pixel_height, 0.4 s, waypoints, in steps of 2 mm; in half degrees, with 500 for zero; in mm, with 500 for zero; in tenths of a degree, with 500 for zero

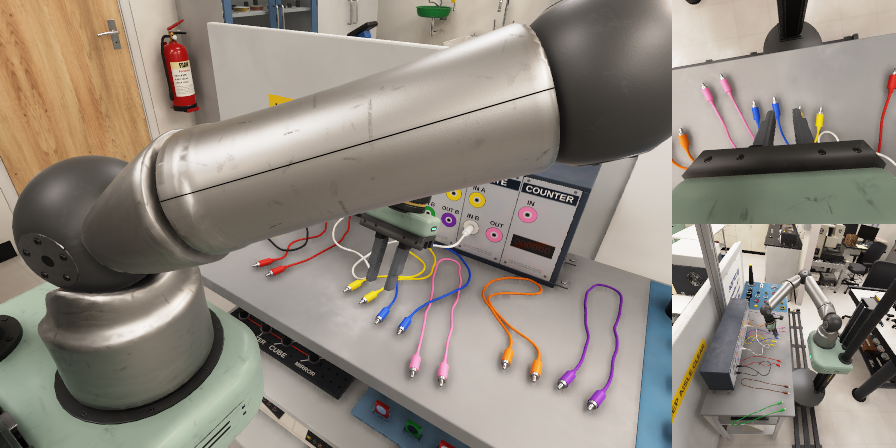R 78 417 506, -25 93 -29, -77 -1 64, 24. Base. Camera 1306, 0 53 85, 100 -1 0

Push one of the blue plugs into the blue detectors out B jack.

R385290438500489499500 B500500500
